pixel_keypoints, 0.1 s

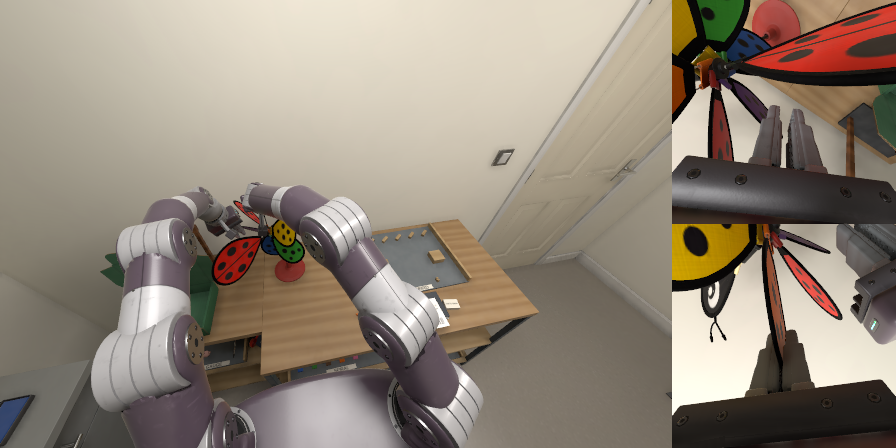R -253 -75 745, -31 -6 95, -92 27 -28, 7. L -350 31 810, 12 42 90, -84 53 -13, 12. Base. Camera 933, 0 -72 -69

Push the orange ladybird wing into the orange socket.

R421461505426464504421466508 L384489500
